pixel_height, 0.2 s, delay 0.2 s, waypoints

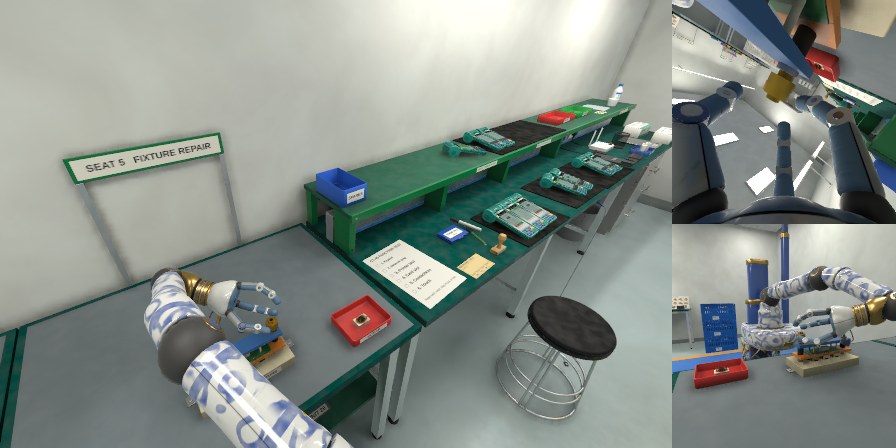R -160 586 518, 96 28 -8, 9 -1 100, 55, tips 0 -59 148, 21 12 150, -21 12 150. Base. Camera 724, 0 54 84, 100 0 0

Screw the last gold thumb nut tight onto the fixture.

R271311128500500500492t500502499i495497498m505497498 B500500500
